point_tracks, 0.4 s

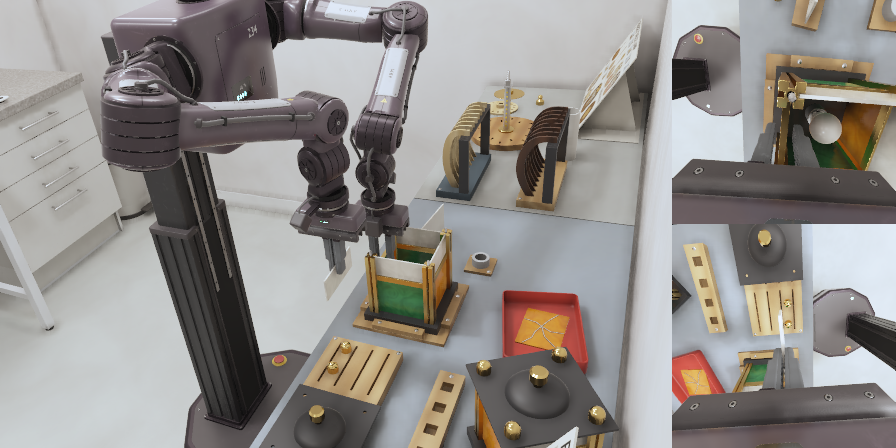R 2 74 1094, 11 84 53, -90 -14 40, 2. L 100 68 1307, 11 84 52, 90 14 -41, 22. Base. Camera 882, -11 -84 -53
0: (328.7, 206.7, 1.031)
1: (341.9, 265.6, 1.090)
2: (330.7, 263.5, 1.099)
10: (378.0, 206.5, 1.244)
11: (391.4, 256.6, 1.299)
12: (373.0, 253.4, 1.316)
base: (0.000, 0.000, 0.000)

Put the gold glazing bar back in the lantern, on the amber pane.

0: (328.8, 206.6, 1.031)
1: (341.5, 265.4, 1.090)
2: (331.2, 263.5, 1.098)
10: (377.5, 203.0, 1.241)
11: (391.0, 253.4, 1.295)
12: (372.5, 250.3, 1.312)
